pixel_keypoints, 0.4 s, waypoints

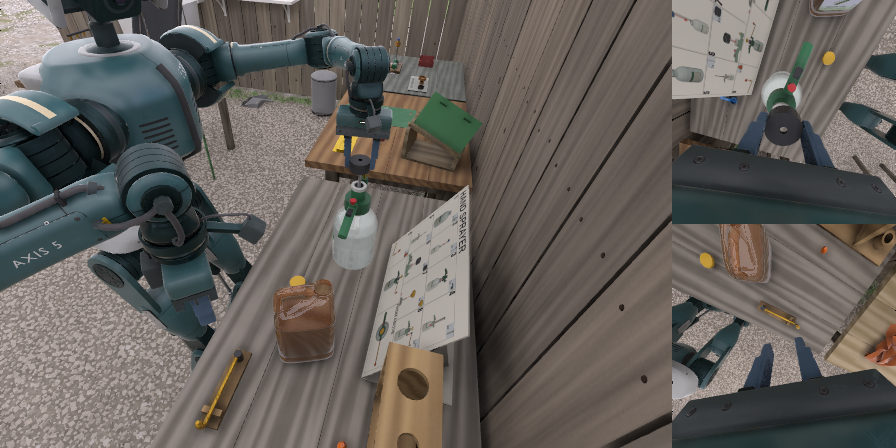R -184 112 472, -4 73 68, 43 63 -65, 31. L 55 -140 767, -3 74 67, -99 -11 7, 46. Base. Camera 746, 3 -74 -68

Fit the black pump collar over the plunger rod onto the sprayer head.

R345530499 L529329516512403514536406515 B500500500
